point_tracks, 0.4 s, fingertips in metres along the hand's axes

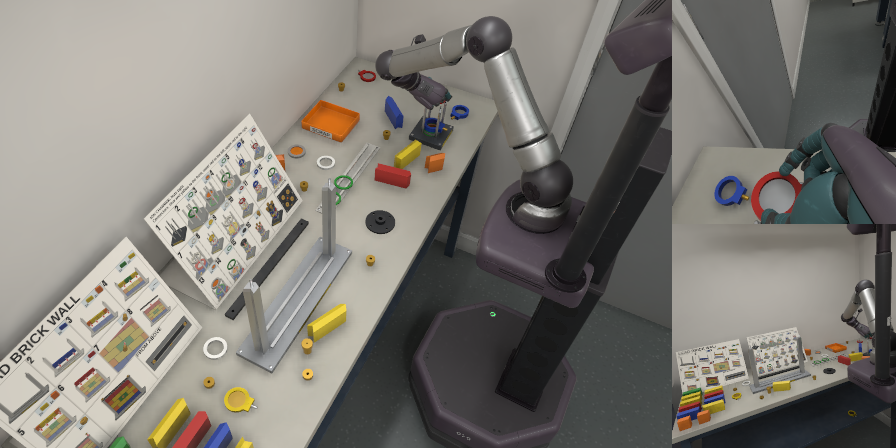R 307 -390 1769, 31 -4 95, 80 55 -24, 23, tips 15 21 124, 15 73 125, 6 45 62, -10 43 56, -22 42 50. Base. Camera 1258, 0 -65 -76
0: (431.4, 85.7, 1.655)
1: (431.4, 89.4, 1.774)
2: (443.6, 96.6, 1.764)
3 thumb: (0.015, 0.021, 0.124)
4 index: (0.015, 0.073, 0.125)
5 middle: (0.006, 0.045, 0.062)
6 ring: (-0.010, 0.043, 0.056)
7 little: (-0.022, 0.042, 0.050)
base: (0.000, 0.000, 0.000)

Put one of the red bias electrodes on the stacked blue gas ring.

0: (432.0, 86.8, 1.663)
1: (432.6, 93.2, 1.781)
2: (440.4, 97.8, 1.775)
3 thumb: (0.016, 0.033, 0.122)
4 index: (0.016, 0.060, 0.123)
6 ring: (-0.010, 0.043, 0.055)
7 little: (-0.022, 0.042, 0.051)
